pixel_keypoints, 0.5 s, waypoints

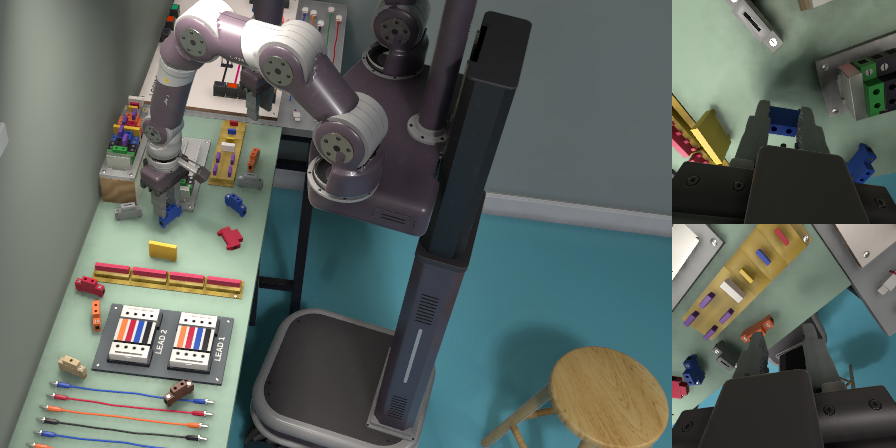R -177 -265 1973, -11 69 72, 59 -54 61, 37. L -361 -40 1815, -11 68 72, 57 -55 61, 29. Base. Camera 1378, 11 -69 -72

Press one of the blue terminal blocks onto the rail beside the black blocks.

R426264500 L335354494341416488332420500 B500500500
